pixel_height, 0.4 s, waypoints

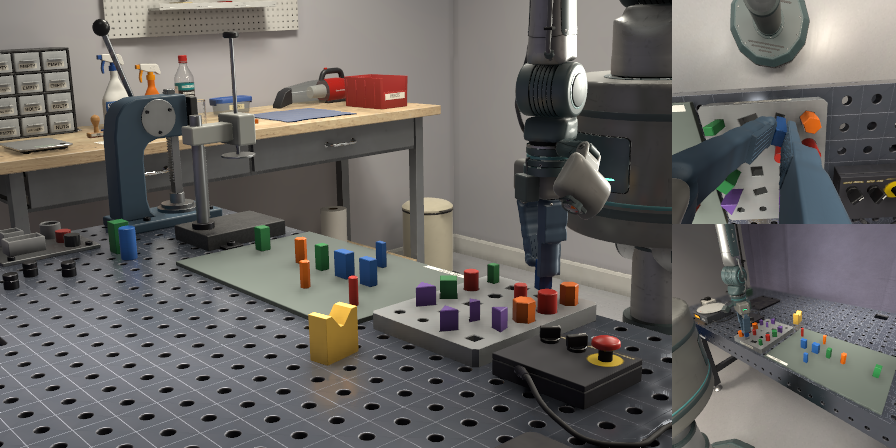R 284 355 1166, -1 100 -1, 31 -1 -95, 11. Base. Camera 425, -1 24 97, 100 4 0

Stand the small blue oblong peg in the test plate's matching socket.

R545273058500500500489 B500500500
